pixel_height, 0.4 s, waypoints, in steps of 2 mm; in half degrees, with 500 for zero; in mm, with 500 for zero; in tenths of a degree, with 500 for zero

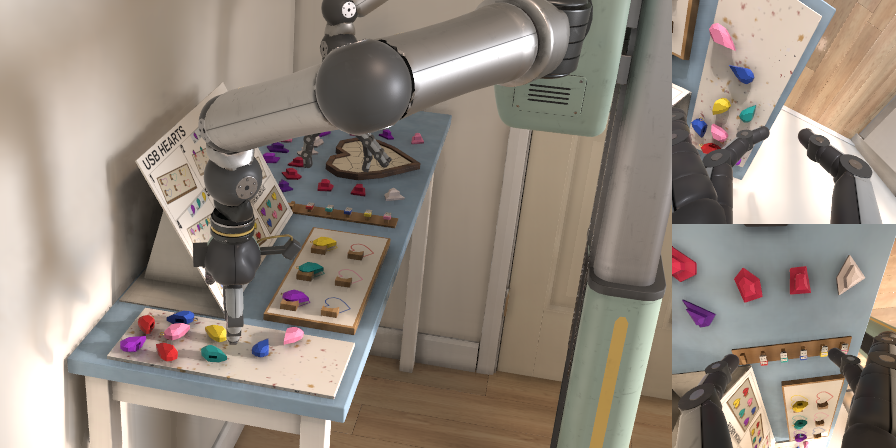R 42 775 1864, 3 99 -15, 97 -7 -23, 104, tips 0 -63 146, 23 100 132, 0 59 147, -23 102 129. L -112 752 1192, -1 100 5, 18 5 -98, 33, tips 0 26 145, 23 -102 129, 0 -25 146, -23 -103 129. Base. Camera 1669, 2 44 90, 100 -5 0

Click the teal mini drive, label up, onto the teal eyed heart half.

R337160448500500500475t500510499i500503497m500483500r500500500 L231322459500500500499t500500500i500500500m500501500r500499500
